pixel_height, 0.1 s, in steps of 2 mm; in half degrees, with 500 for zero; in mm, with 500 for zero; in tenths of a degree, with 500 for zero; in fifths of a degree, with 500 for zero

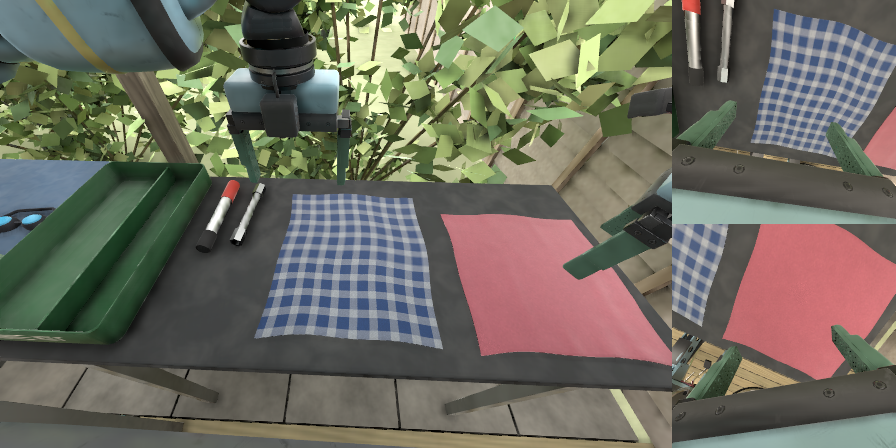R 322 242 179, -13 99 6, 82 7 56, 110. L -53 209 278, 0 100 0, 100 0 -5, 110. Base. Head 3 49. Camera 1219, 0 75 66, 100 0 0

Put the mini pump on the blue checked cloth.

R589238491496515500500 L296172505 E500500
